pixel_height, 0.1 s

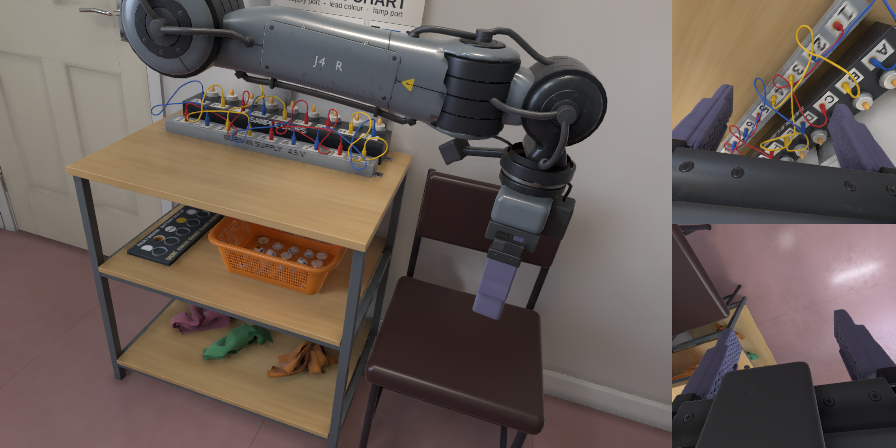R 216 331 447, 0 100 0, -46 0 -89, 94. L -310 304 1287, 6 100 1, -15 0 99, 94. Base. Camera 564, 5 52 85, 100 -9 0

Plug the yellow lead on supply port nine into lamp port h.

done
